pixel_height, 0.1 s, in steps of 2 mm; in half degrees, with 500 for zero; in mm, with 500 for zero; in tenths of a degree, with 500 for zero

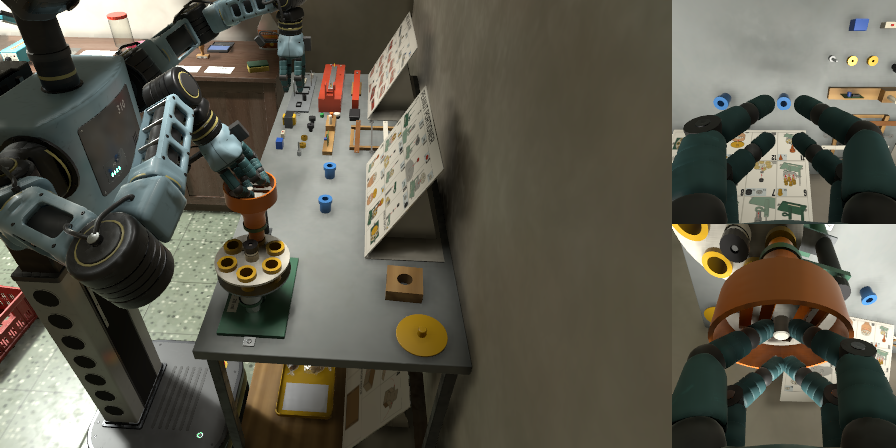R -150 495 713, 49 86 12, -23 -1 97, 8, tips 18 -14 131, 19 10 131, -19 5 131, -19 -6 131. L -110 486 1158, 0 100 -1, 7 1 100, 15, tips 19 16 131, 19 -15 131, -19 -15 131, -19 15 131. Base. Camera 1631, 0 64 77, 100 0 0

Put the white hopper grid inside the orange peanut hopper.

R255183568500500500502t500498500i500502500m500502500r500498500 L293084573500500500500i500499500m500500500r500500500 B500500500
